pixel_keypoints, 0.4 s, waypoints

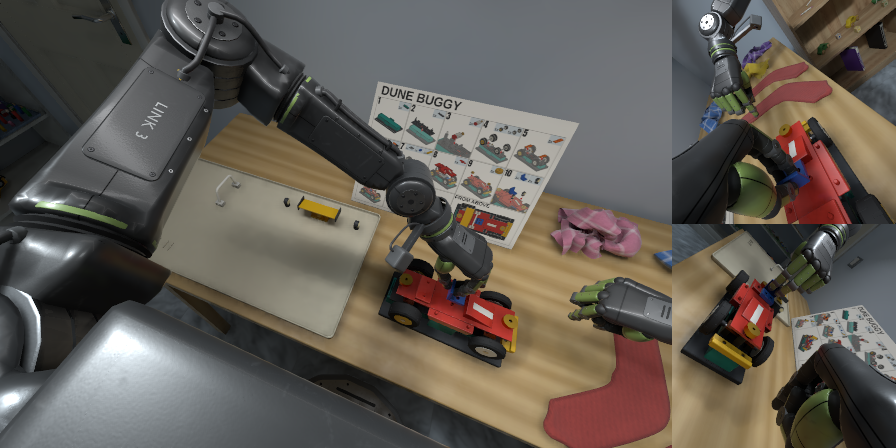R 429 163 518, -11 31 94, -81 -58 10, 0, tips 21 44 80, 17 48 125, 6 43 75, -10 40 66, -22 39 60. L 210 110 521, 10 62 78, -90 -28 33, 1, tips 15 -39 124, 23 -54 125, 6 -55 125, -10 -42 56, -22 -41 51. Base. Head 22 55. Camera 625, 0 -58 -82

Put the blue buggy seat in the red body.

R814633500743640500733630500t500499499i500500500m500500500r500500500l500500500 L629539521609591514617596517t501490497i500505498m499505498r499500500l501501501 B500500500
